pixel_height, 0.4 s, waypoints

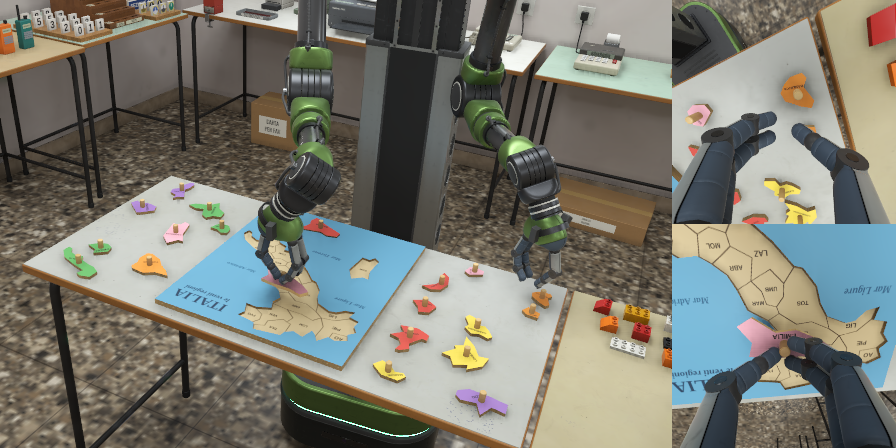R -58 752 1123, 5 100 1, 92 -5 -39, 4, tips 0 -11 145, 12 12 147, -12 7 146. L 459 763 1176, -1 100 4, 60 4 -80, 16, tips 0 17 146, 12 -17 147, -12 -16 147. Base. Camera 828, 3 49 87, 100 -6 0

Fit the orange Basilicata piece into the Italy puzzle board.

R295279074500496499498t500502500i500497499m500501500 L546277061495500499500t500500500i500500500m500500500 B500500500
